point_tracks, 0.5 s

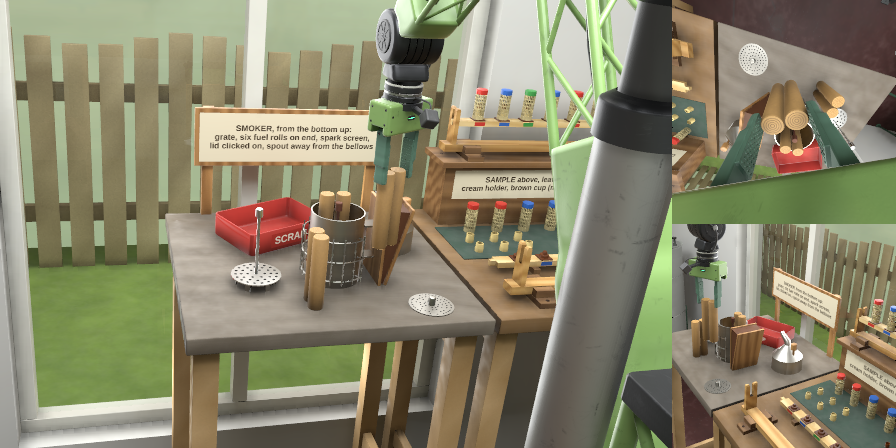R 99 -80 1337, -8 92 39, -71 22 -67, 56. Base. Camera 681, 9 -92 -39
0: (400.0, 109.4, 1.290)
1: (406.1, 172.9, 1.362)
2: (377.2, 180.8, 1.312)
base: (0.000, 0.000, 0.000)

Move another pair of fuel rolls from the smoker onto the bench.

0: (392.9, 168.5, 1.330)
1: (398.6, 227.3, 1.402)
2: (371.5, 236.6, 1.353)
